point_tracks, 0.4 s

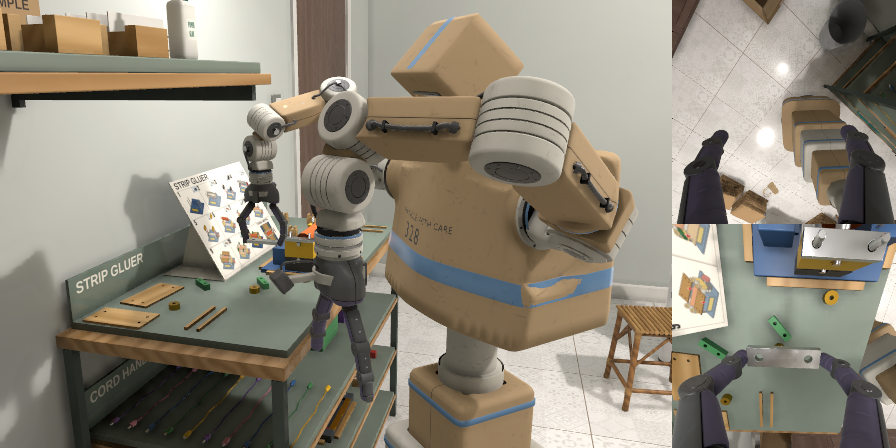R -188 39 1532, 1 97 23, 96 6 -29, 78, tips 0 -48 146, 0 47 147. L 5 180 765, 1 97 24, -42 -22 88, 126, tips 0 75 146, 0 -74 147. Base. Camera 1354, -1 -97 -24
0: (260.6, 192.3, 1.505)
1: (244.9, 236.8, 1.546)
2: (279.9, 239.4, 1.518)
3: (0.000, -0.048, 0.146)
4: (0.000, 0.047, 0.147)
10: (337.8, 274.1, 0.736)
11: (316.4, 340.3, 0.830)
12: (365.4, 388.4, 0.701)
13: (0.000, 0.075, 0.146)
14: (0.000, -0.074, 0.147)
base: (0.000, 0.000, 0.000)

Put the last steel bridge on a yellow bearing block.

0: (281.6, 179.3, 1.589)
1: (269.0, 221.9, 1.629)
2: (297.4, 223.7, 1.605)
3: (0.000, -0.033, 0.145)
4: (0.000, 0.026, 0.145)
10: (337.9, 273.9, 0.737)
11: (316.3, 340.2, 0.830)
12: (365.3, 388.1, 0.701)
